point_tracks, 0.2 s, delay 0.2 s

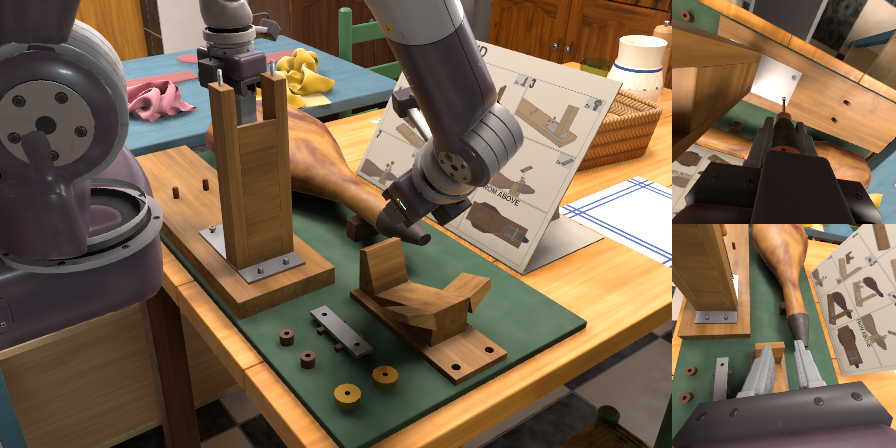R 87 -23 821, -19 23 95, 78 -55 29, 30. L -142 -130 955, 0 87 49, -73 -33 59, 30. Base. Camera 1310, -1 -87 -50
0: (438.4, 175.4, 0.707)
1: (390.2, 215.5, 0.814)
2: (420.4, 193.6, 0.829)
10: (229.8, 50.2, 0.896)
11: (225.4, 128.8, 0.970)
12: (247.7, 137.6, 0.941)
base: (0.000, 0.000, 0.000)

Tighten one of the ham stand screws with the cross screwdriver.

0: (438.5, 175.4, 0.707)
1: (390.3, 215.5, 0.814)
2: (420.5, 193.6, 0.829)
10: (229.9, 45.7, 0.893)
11: (230.6, 128.4, 0.955)
12: (243.3, 129.9, 0.950)
